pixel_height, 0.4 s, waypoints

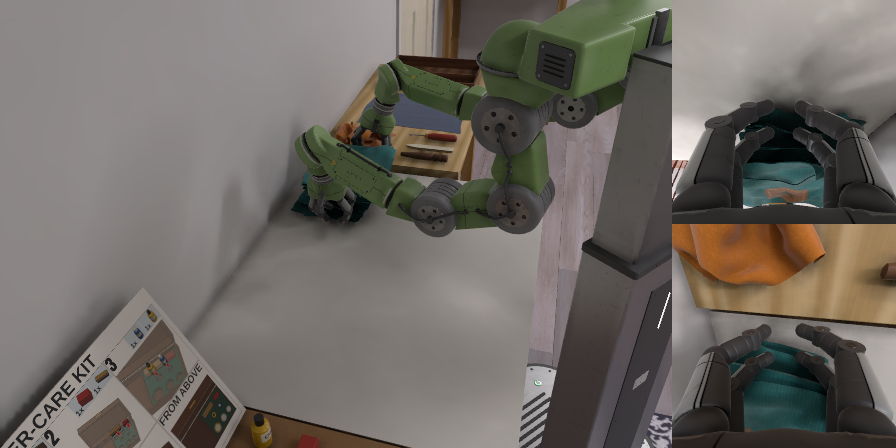R 46 856 1578, -29 95 10, 91 31 -28, 26, tips 18 -21 147, 18 21 146, -18 21 147, -18 -21 147. L -46 866 1300, 12 93 35, -96 2 29, 22, tips 18 19 147, 18 -19 147, -18 -19 147, -18 19 147. Base. Camera 916, -3 57 82, 100 5 0

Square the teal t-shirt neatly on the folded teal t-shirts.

R366153064499500500500t500500500i500500500m500496499r500501500 L335209054500501500501t500500500i500500500m500500499r500497500 B500500500
